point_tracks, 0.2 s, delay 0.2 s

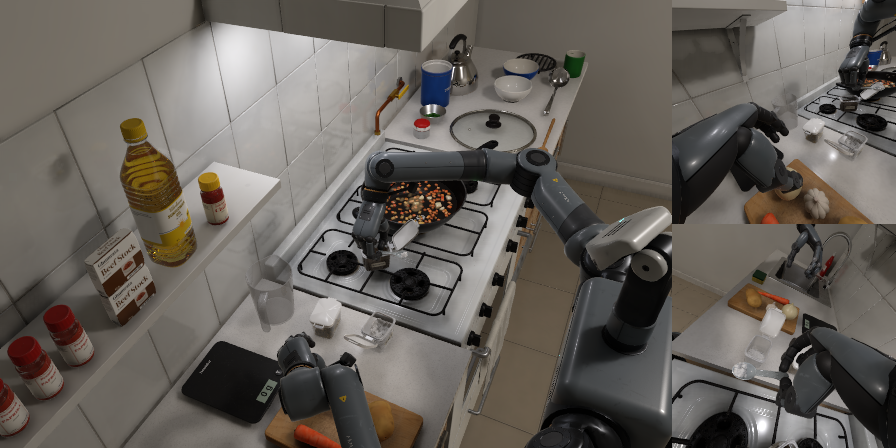R 108 75 1426, 26 77 59, -59 60 -53, 0, tips 15 33 107, 25 55 109, 6 45 64, -14 43 58. L -37 275 1148, 35 38 86, 60 61 -51, 60, tips 17 -9 124, 27 -85 125, 6 -85 125, -16 -86 121. Camera 1171, -6 -76 -65
0: (367.4, 215.7, 1.356)
1: (380.2, 250.4, 1.432)
2: (375.8, 255.5, 1.421)
3: (0.015, 0.033, 0.107)
4: (0.025, 0.055, 0.109)
5: (0.006, 0.045, 0.064)
6: (-0.014, 0.043, 0.058)
10: (291.9, 348.5, 1.045)
11: (328.5, 374.4, 1.127)
12: (305.2, 345.4, 1.168)
13: (0.017, -0.009, 0.124)
14: (0.027, -0.085, 0.125)
15: (0.006, -0.085, 0.125)
16: (-0.016, -0.086, 0.121)

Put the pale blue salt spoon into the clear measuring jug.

0: (381.2, 183.4, 1.412)
1: (393.2, 220.6, 1.481)
2: (387.2, 224.3, 1.473)
3: (0.018, 0.042, 0.104)
4: (0.024, 0.047, 0.104)
6: (-0.013, 0.043, 0.058)
10: (292.0, 348.4, 1.044)
11: (328.6, 374.4, 1.127)
12: (305.2, 345.3, 1.168)
13: (0.017, -0.008, 0.124)
14: (0.027, -0.085, 0.124)
15: (0.006, -0.086, 0.125)
16: (-0.016, -0.085, 0.121)
